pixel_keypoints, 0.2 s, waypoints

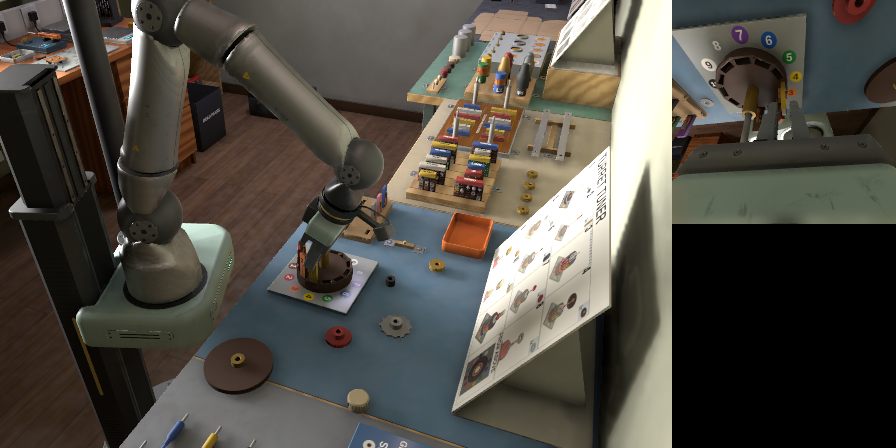R -40 62 1007, -33 68 65, -41 52 -75, 15. Base. Camera 703, -1 -82 -57

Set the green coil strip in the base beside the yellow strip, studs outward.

R499475496 B500500500
